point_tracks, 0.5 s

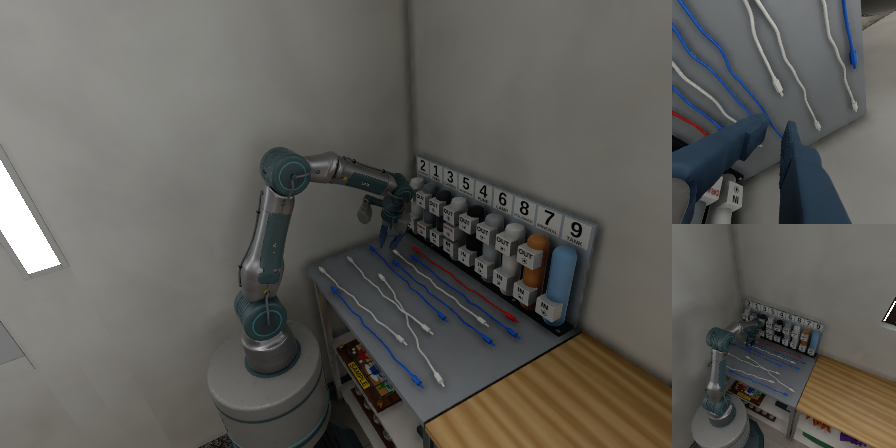R 168 67 1343, -8 70 71, -93 -31 19, 21. Base. Camera 867, -13 -87 -48
0: (389.5, 218.0, 1.258)
1: (388.7, 244.0, 1.340)
2: (377.6, 240.3, 1.347)
base: (0.000, 0.000, 0.000)

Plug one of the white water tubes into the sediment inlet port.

0: (398.7, 211.6, 1.395)
1: (395.8, 240.2, 1.453)
2: (386.0, 240.1, 1.440)
